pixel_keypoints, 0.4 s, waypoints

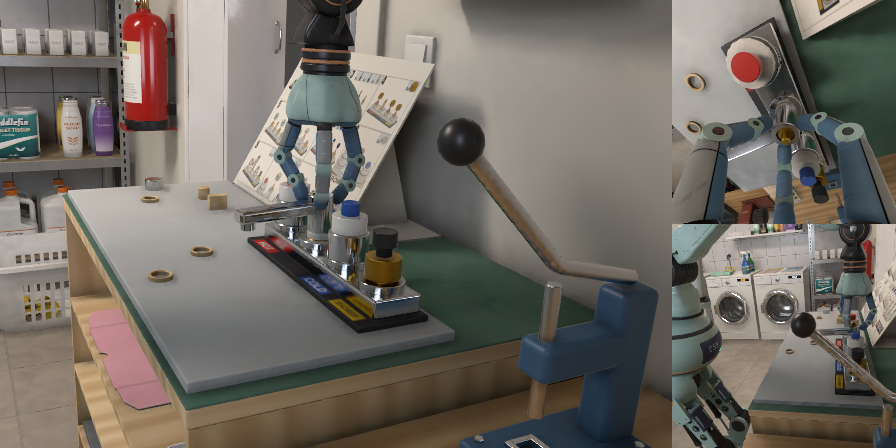R -21 -37 891, -5 97 25, 90 16 -41, 33, tips 0 -23 145, 22 13 146, -21 13 146. Base. Camera 325, 5 -96 -28

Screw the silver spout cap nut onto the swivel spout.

R479259501455400500496408502t500497500i502501500m497501500
